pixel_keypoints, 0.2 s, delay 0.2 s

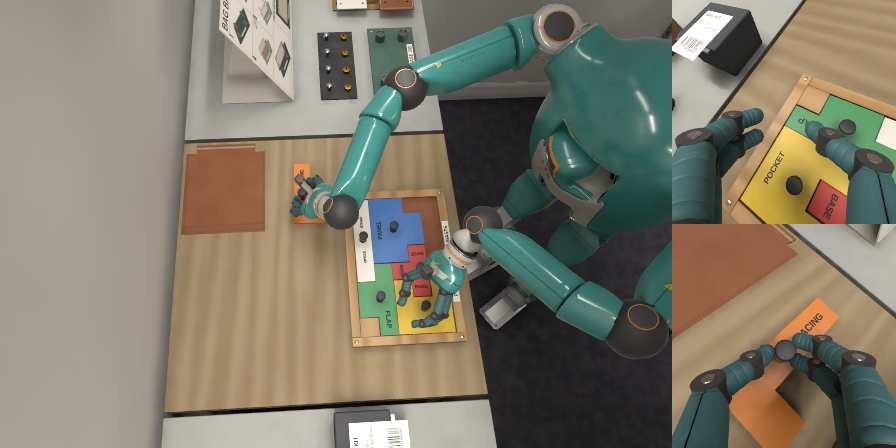R -80 -72 1276, -39 -21 90, 66 -75 11, 14, tips 0 -17 146, 12 16 147, -12 13 147. L 157 179 1089, -50 75 42, -53 -66 54, 40, tips 0 29 146, 12 -28 147, -12 -28 147. Base. Camera 1158, 2 -42 -91

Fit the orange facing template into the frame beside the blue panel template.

R484463491463455492469446491t500516494i500487496m500491496 L609565500565609501584646498t500500500i500500500m500499500 B500500500
